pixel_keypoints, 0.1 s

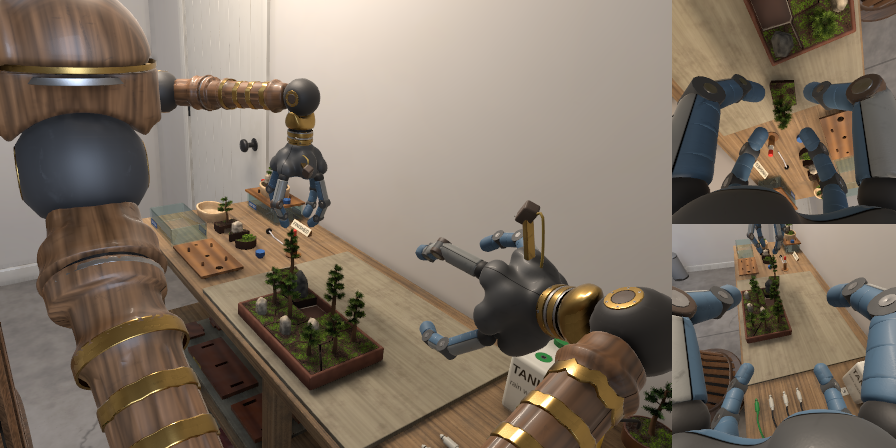R 180 90 743, -36 -3 93, 71 64 30, 132, tips 0 -76 179, 76 0 179, 0 76 179, -76 0 179. L -96 -20 1250, -7 92 38, -52 29 -81, 69, tips 0 44 179, 44 0 179, 0 -44 179, -44 0 178. Base. Camera 690, 6 -92 -38

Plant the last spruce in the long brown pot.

R680613500588541499656639501t500500500i500500500m500500500r500500500 L460412535449490531467473537t500500500i501500500m500499500r499500500 B500500500
